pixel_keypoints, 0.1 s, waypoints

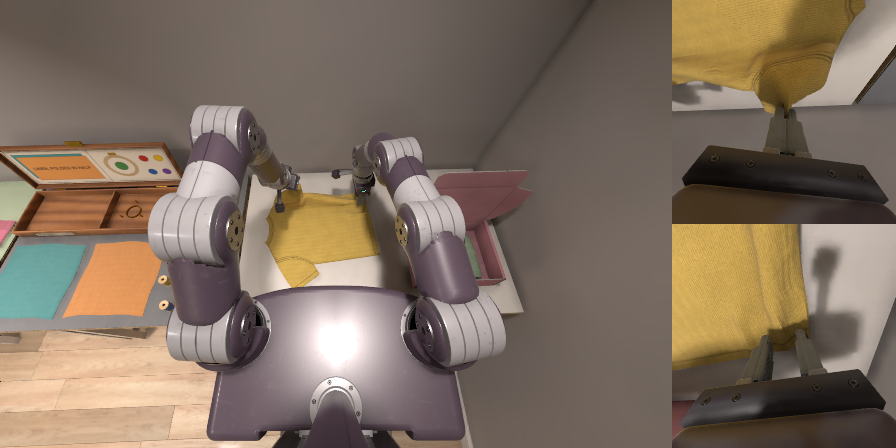R 88 -101 992, 1 47 88, -14 -87 47, 34. L -163 -141 918, 2 -4 100, -98 -21 1, 4. Base. Head 0 62. Camera 1643, 0 -47 -88

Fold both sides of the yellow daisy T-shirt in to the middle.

R525422506523462507521444506 L445432500450438500454439500 B500500500 E500499
